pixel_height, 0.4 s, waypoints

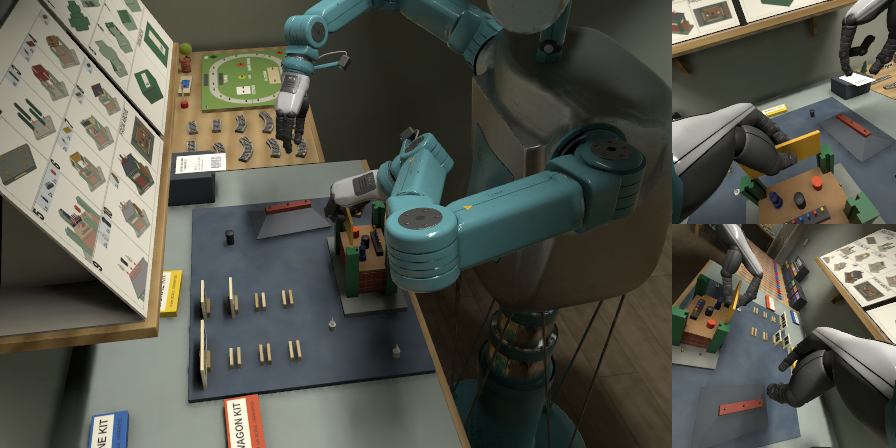R -91 701 1224, -2 100 -5, -37 -5 -93, 14, tips 16 27 124, 15 67 125, 6 43 74. L 13 753 1053, -15 89 44, 97 6 22, 1, tips 15 -38 124, 20 -53 125, 5 -54 125. Base. Camera 915, 0 60 80, 100 1 0

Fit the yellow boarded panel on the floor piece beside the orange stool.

R292142214500500500501t500500500i500500500m500500500 L344216150501500500499t500486495i500510496m500505497
